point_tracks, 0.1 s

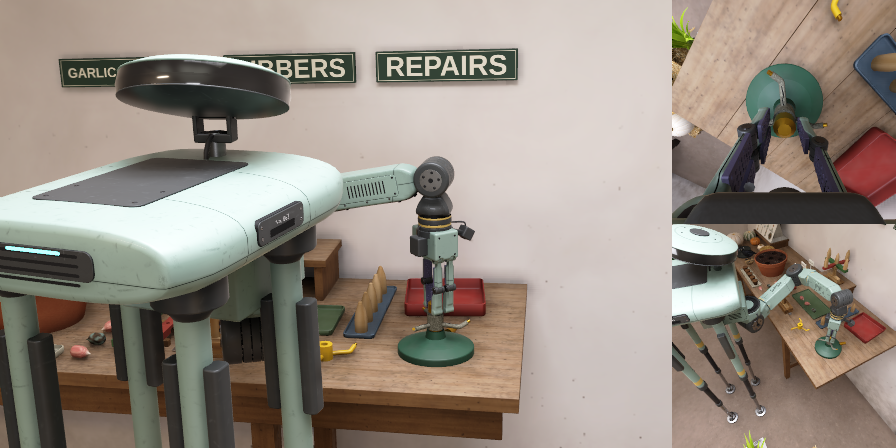R 193 149 1781, 4 97 26, -45 -21 87, 35. Base. Camera 720, -4 -96 -26
0: (433.9, 240.3, 1.750)
1: (442.5, 303.9, 1.757)
2: (426.9, 295.8, 1.805)
base: (0.000, 0.000, 0.000)

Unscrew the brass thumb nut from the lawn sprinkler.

0: (433.9, 240.1, 1.750)
1: (435.9, 304.5, 1.755)
2: (433.2, 294.9, 1.808)
